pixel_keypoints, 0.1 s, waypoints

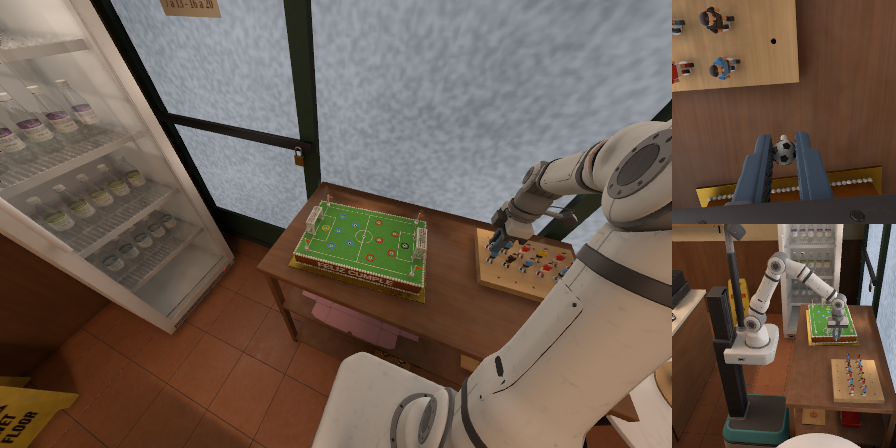R 458 61 645, 0 69 72, -34 68 -65, 17. Base. Camera 679, 0 -69 -72

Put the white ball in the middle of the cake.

R627465542610506532611516541 B500500500
